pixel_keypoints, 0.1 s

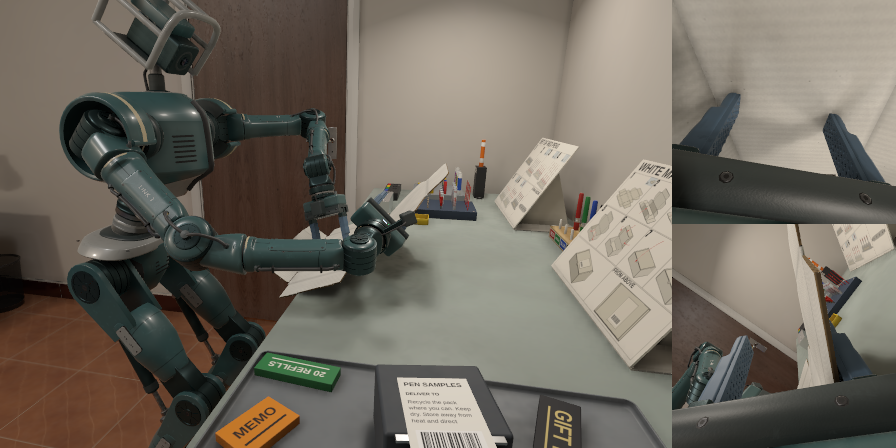R 128 -36 914, 41 -44 80, 71 70 2, 62. L -10 51 1098, 20 98 -6, 83 -20 -53, 78. Base. Camera 1165, 1 -96 -27

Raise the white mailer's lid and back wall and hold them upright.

R541513496542464504568496501 L494464496512531505483533499
